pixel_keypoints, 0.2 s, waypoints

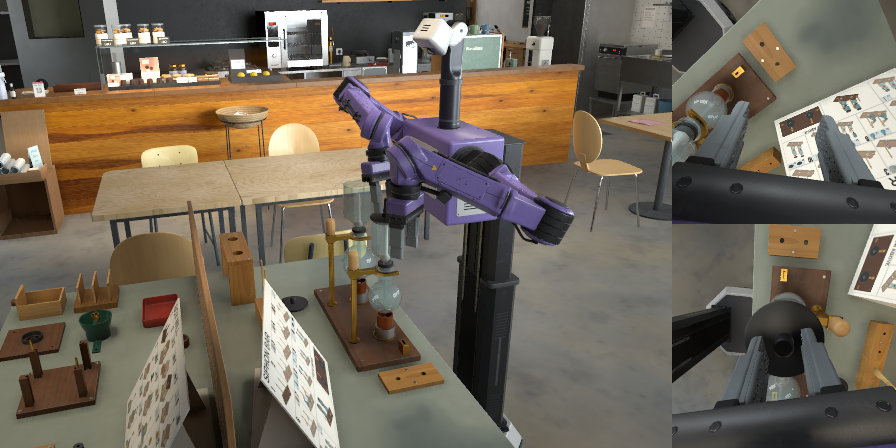R 128 -44 1535, 12 97 19, -85 20 -48, 35. L 155 52 1341, 2 93 36, -52 32 -79, 66. Base. Camera 917, -2 -93 -36

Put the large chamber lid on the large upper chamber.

R535381500548446503532453500 L568458500 B500500500
